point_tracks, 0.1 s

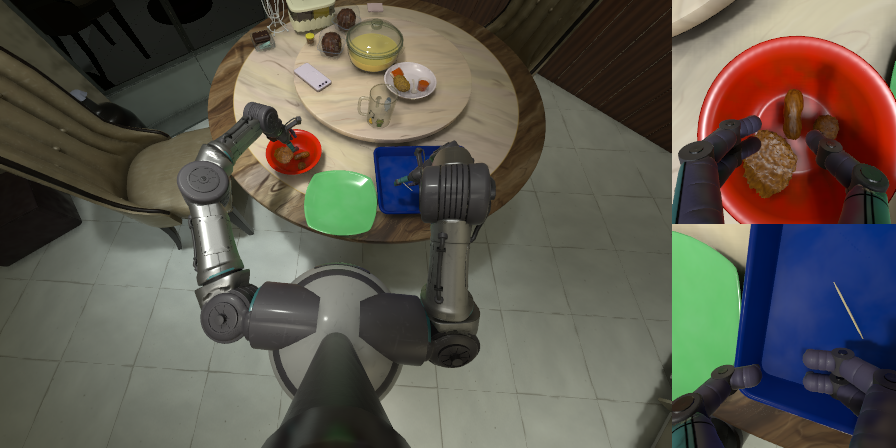R 198 -119 659, -31 14 94, 93 -17 33, 22, tips 0 -18 84, 8 16 85, -8 15 85. L -130 -255 702, 29 0 96, 34 93 -10, 27, tips 0 19 96, 8 -19 96, -8 -19 96. Camera 1416, 0 -36 -93
0: (431.4, 167.4, 0.546)
1: (396.3, 183.5, 0.652)
2: (408.2, 181.8, 0.666)
3: (0.000, -0.018, 0.084)
4: (0.008, 0.016, 0.085)
5: (-0.008, 0.015, 0.085)
10: (272.3, 125.8, 0.587)
11: (296.0, 148.4, 0.700)
12: (291.2, 134.8, 0.704)
13: (0.000, 0.019, 0.096)
14: (0.008, -0.019, 0.096)
15: (-0.008, -0.019, 0.096)

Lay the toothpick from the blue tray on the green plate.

0: (429.0, 157.2, 0.559)
1: (400.3, 179.0, 0.668)
2: (409.9, 175.6, 0.678)
3: (0.000, -0.017, 0.084)
4: (0.008, 0.013, 0.085)
5: (-0.008, 0.012, 0.085)
10: (272.2, 125.7, 0.587)
11: (296.1, 148.4, 0.699)
12: (291.2, 134.7, 0.704)
13: (0.000, 0.020, 0.095)
